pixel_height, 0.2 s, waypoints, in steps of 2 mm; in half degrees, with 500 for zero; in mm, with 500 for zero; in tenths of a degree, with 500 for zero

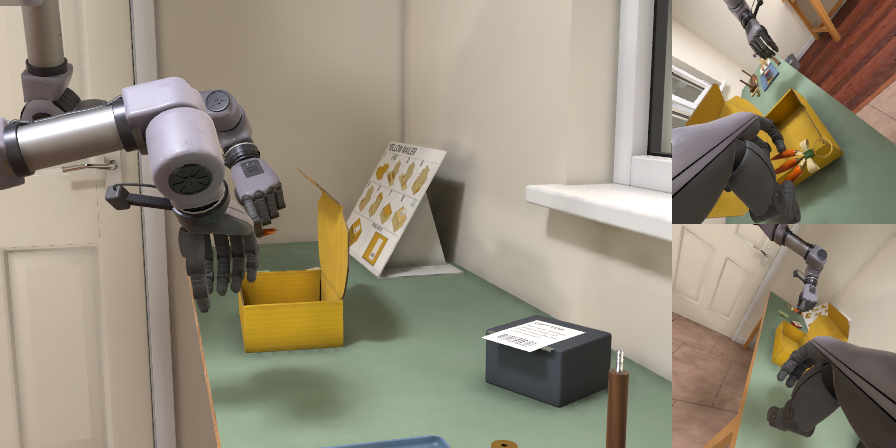R -160 234 938, 1 99 15, 9 -15 99, 35, tips 15 22 124, 23 72 125, 5 72 125, -13 72 122, -34 73 109. L -138 245 1400, 24 97 7, -28 0 96, 23, tips 15 -20 108, 23 -71 109, 5 -45 64, -12 -42 58, -28 -39 52. Base. Camera 1180, 0 16 99, 100 1 0

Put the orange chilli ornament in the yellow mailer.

R209291473500500500499t500500500i500500500m500500500r500500500l500500500 L262234468500500500485t502496499i500504499m500500500r500501501l500501501 B495482500
